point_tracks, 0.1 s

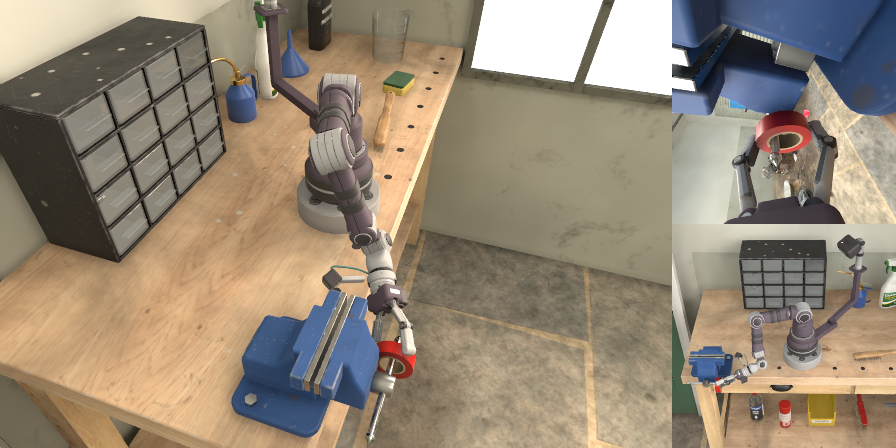R 82 189 683, 8 82 -56, -50 52 69, 61. Camera 628, 1 -75 -66
0: (380.9, 280.2, 0.751)
1: (408.8, 344.7, 0.655)
2: (376.1, 363.2, 0.711)

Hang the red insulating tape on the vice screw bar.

0: (380.9, 280.1, 0.751)
1: (413.1, 342.2, 0.648)
2: (372.6, 365.1, 0.718)
